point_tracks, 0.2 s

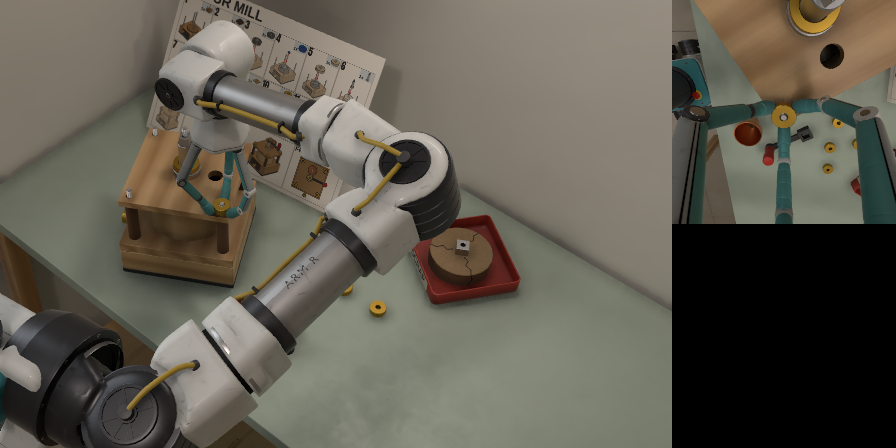R -178 -28 1491, -7 67 73, 93 -22 29, 22, tips 0 -18 199, 16 8 199, -15 9 199. Camera 1272, 7 -67 -74
0: (219.6, 148.7, 1.403)
1: (208.1, 207.9, 1.485)
2: (234.1, 202.1, 1.497)
3: (0.000, -0.018, 0.199)
4: (0.016, 0.008, 0.199)
5: (-0.015, 0.009, 0.199)

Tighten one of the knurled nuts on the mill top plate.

0: (220.1, 148.6, 1.402)
1: (213.1, 203.0, 1.492)
2: (229.7, 206.7, 1.489)
3: (0.000, -0.006, 0.195)
4: (0.000, 0.000, 0.193)
5: (0.000, -0.003, 0.193)
